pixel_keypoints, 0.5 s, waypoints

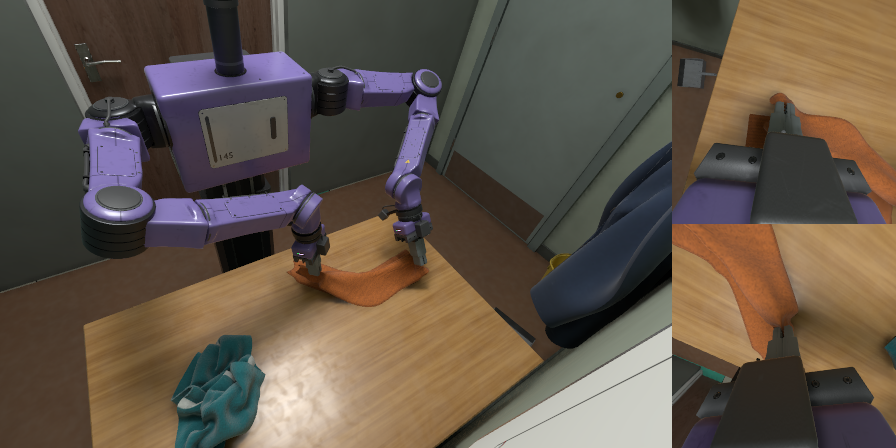R -55 117 854, 9 74 67, -33 65 -68, 3. L 229 97 899, 27 92 27, -80 37 -46, 3. Base. Camera 1597, 8 -70 -71

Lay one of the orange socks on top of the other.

R464519589472561577470568585 L564495584570552585574549580 B500500500
